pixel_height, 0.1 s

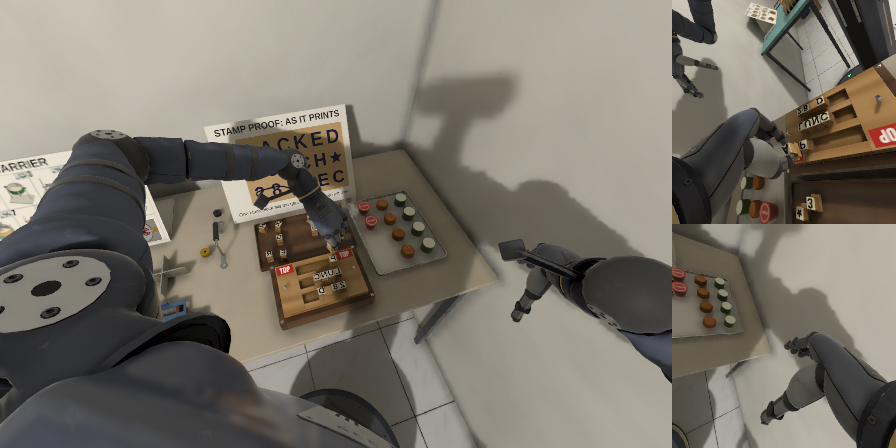R 328 448 208, 0 100 0, 49 0 87, 96, tips 15 -12 123, 21 106 124, 4 106 125, -13 107 122, -28 104 102. L -12 586 393, 20 98 3, -59 9 80, 4, tips 15 -33 124, 16 -62 125, 6 -44 65, -10 -41 58, -22 -41 53. Base. Head 29 52. Camera 708, 0 79 61, 100 0 0

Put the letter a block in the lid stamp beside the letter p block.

R521285261 L325249113498529499496t501489497i501511497m500500499r500499498l500499498 B500500500
